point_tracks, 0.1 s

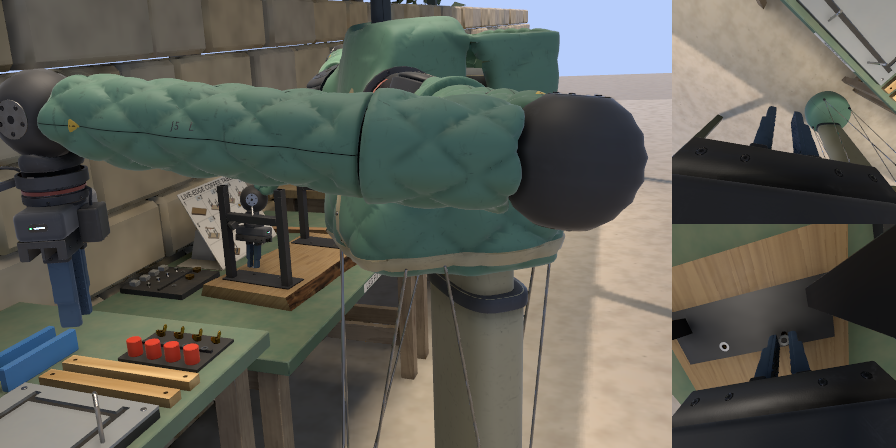R -262 127 2181, -2 99 12, -87 -8 49, 14. L -279 91 734, 6 96 27, -3 -27 96, 22. Base. Camera 1491, -6 -96 -27
0: (252.9, 225.4, 2.166)
1: (257.1, 263.4, 2.172)
2: (248.3, 262.3, 2.189)
10: (55.7, 199.6, 0.702)
11: (81.2, 300.8, 0.754)
12: (67.9, 316.2, 0.714)
base: (0.000, 0.000, 0.000)

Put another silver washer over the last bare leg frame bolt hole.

0: (253.1, 229.0, 2.167)
1: (257.1, 267.0, 2.174)
2: (248.8, 265.9, 2.190)
10: (55.8, 199.6, 0.701)
11: (81.3, 300.8, 0.754)
12: (68.0, 316.2, 0.714)
